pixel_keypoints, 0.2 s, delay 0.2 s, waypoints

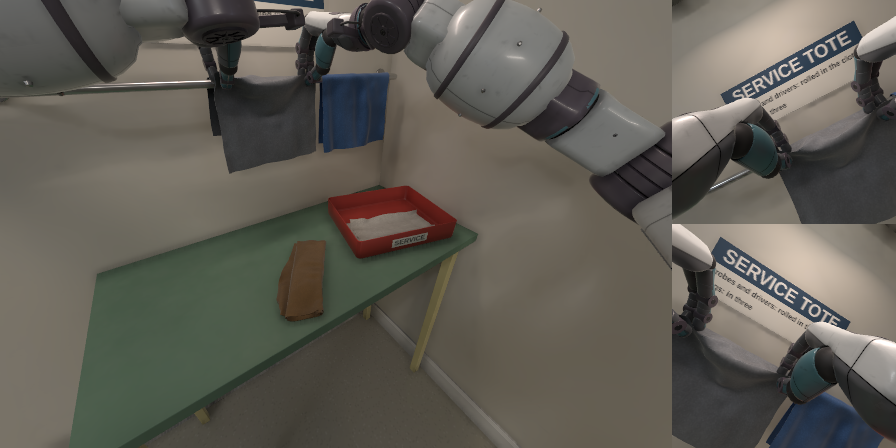R -65 -340 573, -42 36 84, -43 -89 17, 2, tips 22 50 151, 30 71 154, 6 73 153. L -217 -286 483, -26 30 92, 43 89 -16, 0, tips 22 -49 152, 30 -69 154, 6 -69 154. Base. Head -17 33. Camera 437, 0 -84 -54

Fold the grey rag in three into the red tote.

R490215520472296517469288515t500502500i501500500m500501500 L379192504391295503387280504t500498499i500502500m500501500 B500500500
